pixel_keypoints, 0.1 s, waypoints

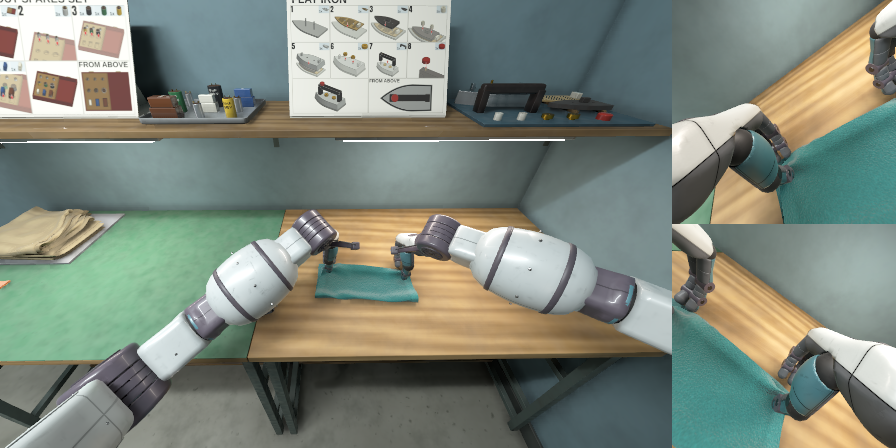R 211 139 802, 0 80 60, -4 -60 80, 29, tips 21 31 154, 30 82 155, 6 80 155. L -20 127 817, 0 79 61, -8 61 -79, 15, tips 21 -40 153, 30 -76 155, 6 -75 154. Base. Head 0 37. Camera 1403, 0 -80 -60

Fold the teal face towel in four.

R571519502567573496562551508t500493499i500503500m500505500 L492511501492563494493546507t500506500i500496500m500495500 B500500500 E497499
